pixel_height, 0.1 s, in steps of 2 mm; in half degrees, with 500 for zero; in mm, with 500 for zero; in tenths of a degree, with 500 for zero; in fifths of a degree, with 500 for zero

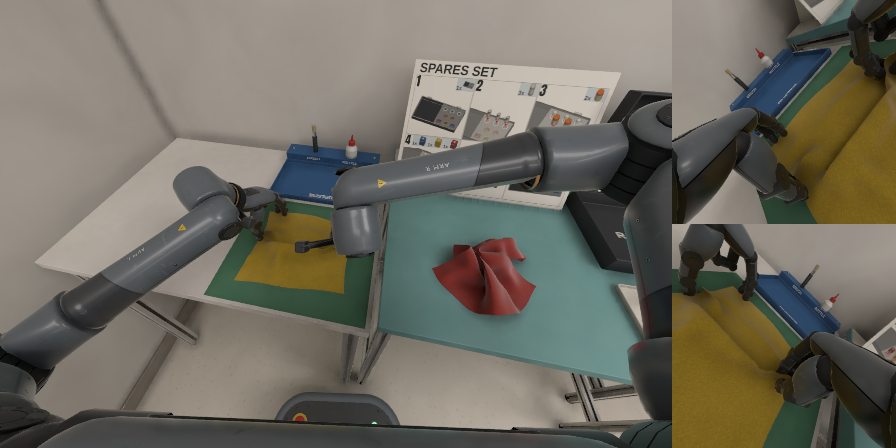R 9 489 338, -1 100 1, -3 -1 100, 0, tips 18 43 121, 25 59 124, 6 60 123, -14 43 56. L -172 487 415, 1 100 3, -47 3 -88, 77, tips 20 -2 124, 28 -95 125, 6 -95 124, -13 -41 66. Base. Head 2 50. Camera 1257, 0 76 64, 100 0 0

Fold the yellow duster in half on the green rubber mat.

R339246384500500500500t502521490i499486495m500490495r500500500 L266222383501501500502t493503499i500500500m500500500r500500499 B500500500
